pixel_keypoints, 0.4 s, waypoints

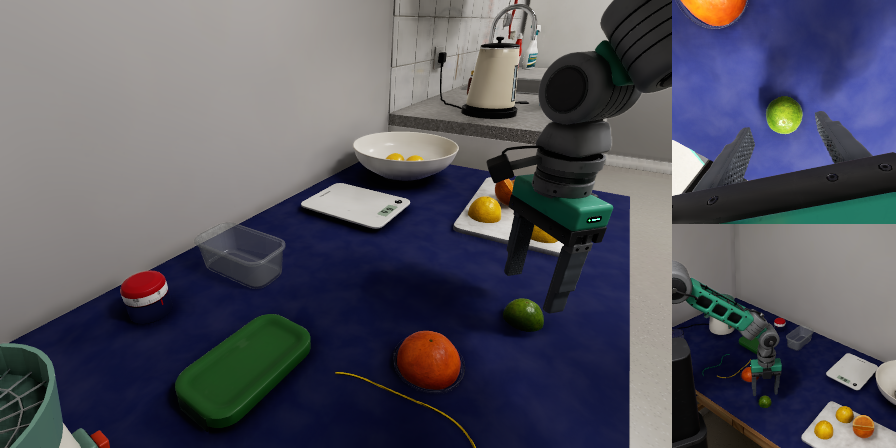R 277 84 516, 2 88 47, -21 -46 87, 74. Camera 388, -2 -88 -47

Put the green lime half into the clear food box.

R707520547
